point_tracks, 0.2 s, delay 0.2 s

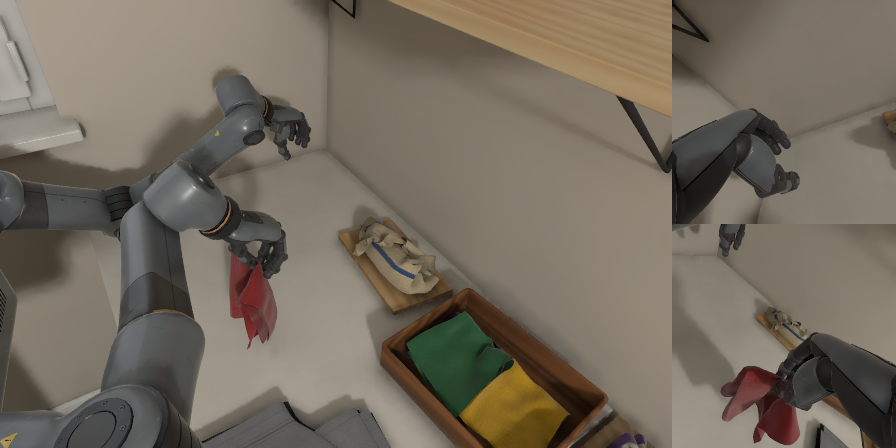R -135 67 783, -6 77 63, 82 -32 47, 0, tips 17 42 121, 24 57 124, 6 58 125, -13 52 121. L -99 -180 1082, 10 65 75, -58 65 -49, 36, tips 17 -20 124, 26 -73 125, 6 -74 124, -15 -74 121. Camera 740, 3 -77 -64
0: (251.9, 206.3, 0.707)
1: (250.3, 264.3, 0.778)
2: (260.9, 260.1, 0.787)
3: (0.017, 0.042, 0.121)
4: (0.024, 0.057, 0.124)
5: (0.006, 0.058, 0.125)
6: (-0.013, 0.052, 0.121)
10: (283.8, 103.6, 0.991)
11: (285.6, 153.5, 1.068)
12: (300.5, 139.8, 1.095)
13: (0.017, -0.020, 0.124)
14: (0.026, -0.073, 0.125)
15: (0.006, -0.074, 0.124)
16: (-0.015, -0.074, 0.121)

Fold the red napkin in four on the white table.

0: (254.8, 217.9, 0.732)
1: (252.2, 273.6, 0.802)
2: (262.7, 269.4, 0.812)
3: (0.020, 0.056, 0.115)
4: (0.023, 0.046, 0.120)
5: (0.006, 0.053, 0.122)
10: (283.9, 103.6, 0.991)
11: (285.7, 153.6, 1.068)
12: (300.6, 139.8, 1.095)
13: (0.017, -0.021, 0.124)
15: (0.006, -0.073, 0.124)
